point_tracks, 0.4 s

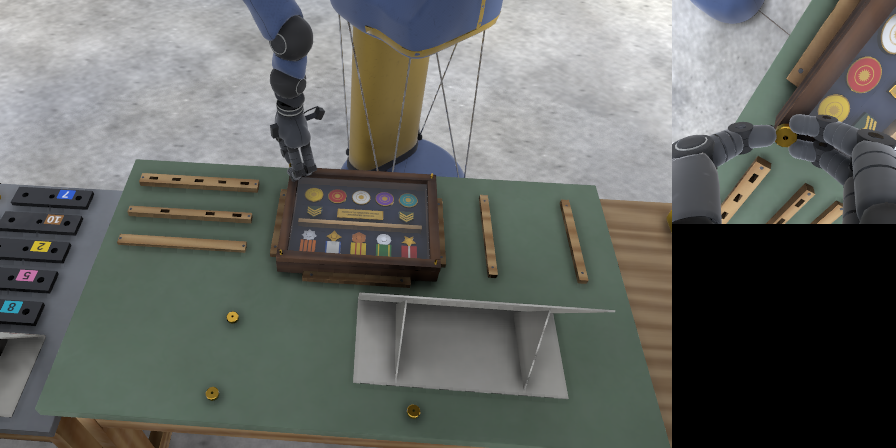R -103 -140 1441, -1 63 78, 46 69 -56, 13, tips 0 -20 159, 15 15 159, -15 16 160. Base. Camera 1094, 1 -63 -78
0: (290.8, 130.0, 1.347)
1: (290.6, 162.3, 1.450)
2: (296.2, 170.8, 1.432)
3: (0.000, -0.020, 0.159)
4: (0.015, 0.015, 0.159)
5: (-0.015, 0.016, 0.160)
base: (0.000, 0.000, 0.000)

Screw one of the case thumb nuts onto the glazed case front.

0: (292.1, 129.9, 1.346)
1: (295.7, 163.8, 1.445)
2: (293.0, 169.3, 1.433)
3: (0.000, -0.016, 0.157)
4: (0.015, 0.012, 0.158)
5: (-0.015, 0.012, 0.158)
